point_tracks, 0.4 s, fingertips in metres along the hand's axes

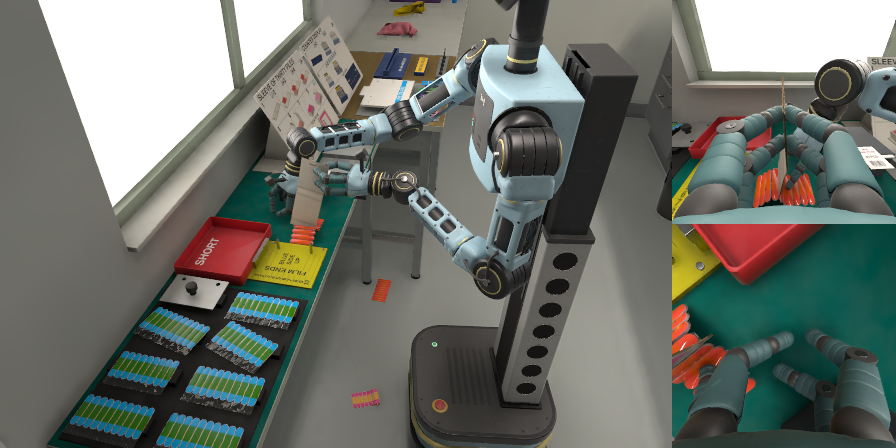R -146 -30 1476, -25 85 47, -63 -51 59, 12, tips 18 2 126, 19 30 131, -19 -4 121, -19 -83 122. L -42 -120 1305, -95 -15 28, 31 -59 75, 0, tips 19 6 129, 19 -5 130, -19 -3 130, -19 8 130. Base. Camera 1675, -3 -80 -60
0: (292.8, 175.2, 1.420)
1: (287.0, 215.3, 1.467)
2: (280.7, 209.8, 1.486)
3 thumb: (0.018, 0.002, 0.126)
4 index: (0.019, 0.030, 0.131)
5 middle: (-0.019, -0.004, 0.121)
6 ring: (-0.019, -0.083, 0.122)
10: (364.4, 181.3, 1.272)
11: (319.8, 173.4, 1.313)
12: (317.2, 177.5, 1.298)
13 thumb: (0.019, 0.006, 0.129)
14 index: (0.019, -0.005, 0.130)
15 middle: (-0.019, -0.003, 0.130)
16 ring: (-0.019, 0.008, 0.130)
base: (0.000, 0.000, 0.000)

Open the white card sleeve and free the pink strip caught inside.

0: (294.2, 178.6, 1.423)
1: (287.2, 217.7, 1.474)
2: (281.0, 211.8, 1.491)
5 middle: (-0.019, -0.005, 0.121)
6 ring: (-0.019, -0.073, 0.128)
10: (363.5, 179.9, 1.270)
11: (318.9, 171.7, 1.310)
12: (316.3, 175.7, 1.295)
13 thumb: (0.019, -0.020, 0.112)
14 index: (0.019, 0.034, 0.094)
15 middle: (-0.019, 0.032, 0.100)
16 ring: (-0.019, -0.032, 0.096)
